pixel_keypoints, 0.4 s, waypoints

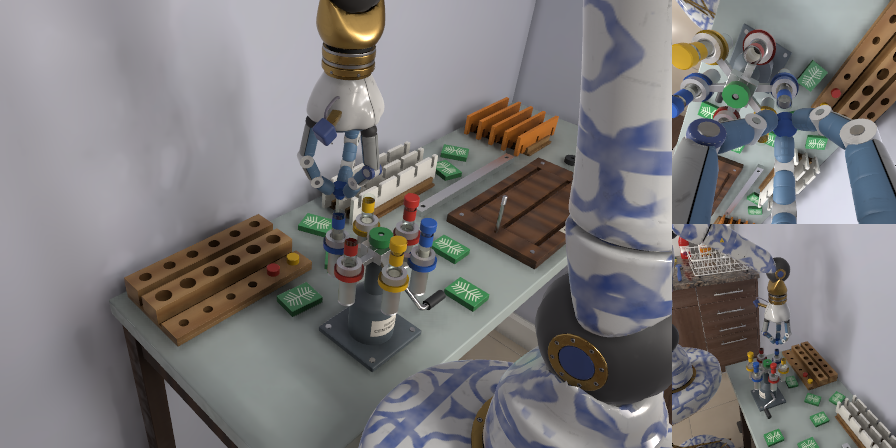R 7 -53 764, -4 81 59, -70 -44 56, 14, tips 0 -15 146, 14 8 146, -12 7 146. Base. Camera 653, 5 -81 -58

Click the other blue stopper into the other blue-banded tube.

R508331515514469512493450515t500524486i470482476m530484476 B500500500
